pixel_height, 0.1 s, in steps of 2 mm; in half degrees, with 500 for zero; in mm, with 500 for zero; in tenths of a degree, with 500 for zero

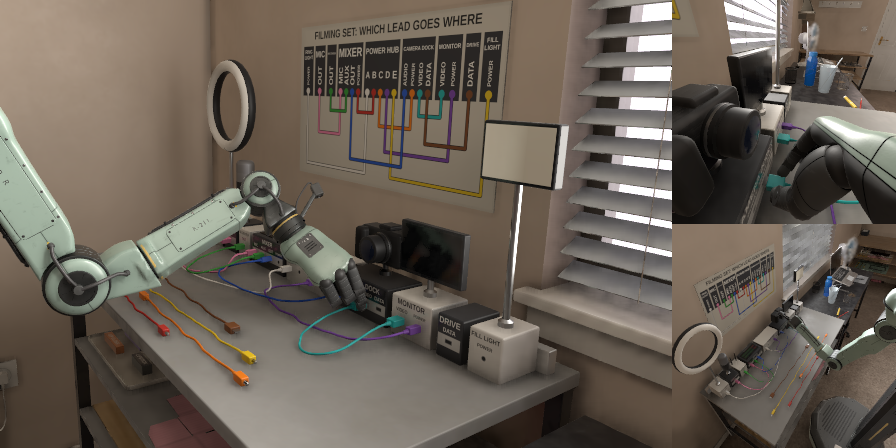R 43 372 1035, 44 85 29, 50 3 -87, 5, tips 19 39 149, 21 73 150, 9 54 76, -13 52 67. Base. Camera 1217, 1 22 98, 100 -3 0

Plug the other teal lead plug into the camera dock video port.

R355298423500499500495t503516495i503484495m500500501r500500500 B500500500
